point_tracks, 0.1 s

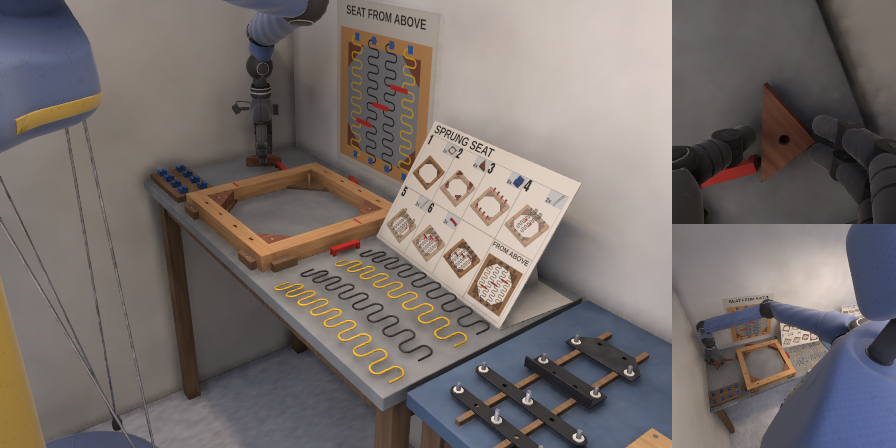R -220 -213 1908, -1 90 44, -7 -44 89, 54, tips 0 -39 177, 15 37 178, -15 37 178. Base. Camera 696, 0 -89 -45
0: (260.7, 114.2, 1.855)
1: (262.0, 156.9, 1.875)
2: (262.8, 148.6, 1.941)
3: (0.000, -0.039, 0.177)
4: (0.015, 0.037, 0.178)
5: (-0.015, 0.037, 0.178)
base: (0.000, 0.000, 0.000)

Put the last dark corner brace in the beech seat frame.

0: (260.7, 114.9, 1.855)
1: (262.0, 157.6, 1.876)
2: (262.8, 149.2, 1.942)
4: (0.015, 0.038, 0.178)
5: (-0.015, 0.037, 0.179)
